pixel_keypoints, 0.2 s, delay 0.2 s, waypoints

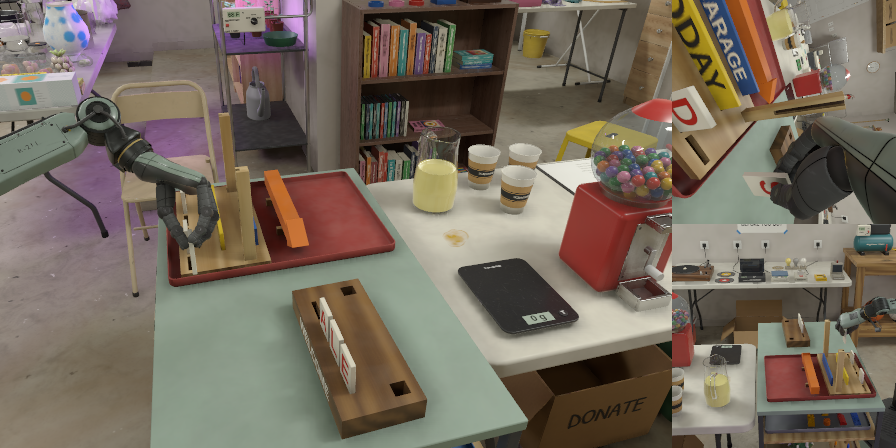R -263 27 956, 18 98 -9, 96 -16 24, 3, tips 20 44 148, 28 65 150, 5 67 150, -16 60 145. Base. Camera 650, 1 -85 -52

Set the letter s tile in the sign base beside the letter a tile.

R390440465396541465406538464t501515495i499491497m500495498 B500500500
